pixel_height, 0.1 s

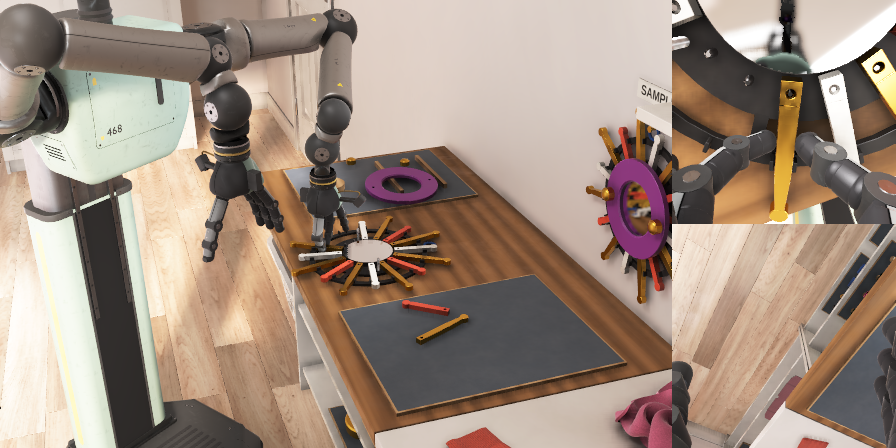R -194 671 1358, 0 100 0, 63 0 77, 126, tips 0 -75 145, 23 74 147, 0 74 147, -23 74 147. L -66 916 1803, -3 100 2, -32 1 -95, 12, tips 0 17 144, 23 -88 141, 0 -13 146, -23 -84 143. Base. Camera 939, -2 43 90, 100 4 0

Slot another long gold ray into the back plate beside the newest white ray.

R239235269500500500500 L323242023500500500519t500510500i500490493m500490500r500490493 B500500500
